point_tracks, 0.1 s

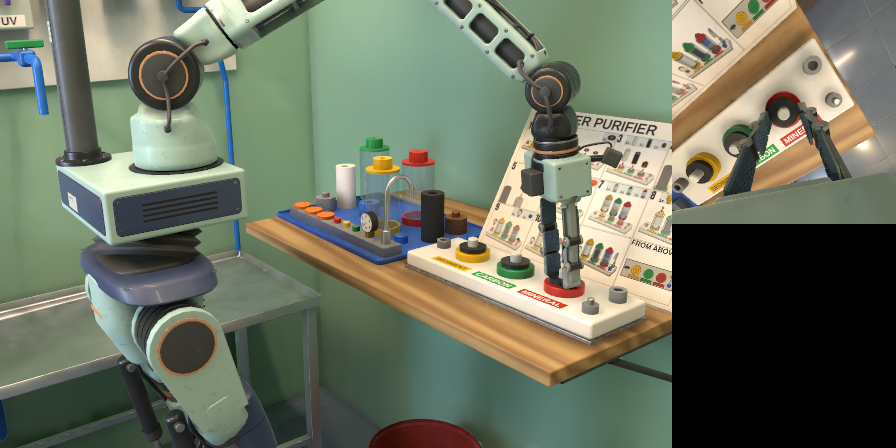R 350 68 1125, 14 94 31, 22 28 -94, 46. Base. Camera 479, -3 -96 -29
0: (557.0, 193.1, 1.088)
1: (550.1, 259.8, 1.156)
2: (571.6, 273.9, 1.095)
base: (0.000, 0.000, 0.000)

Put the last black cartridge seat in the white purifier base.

0: (556.9, 193.2, 1.088)
1: (547.9, 258.6, 1.162)
2: (573.8, 275.6, 1.088)
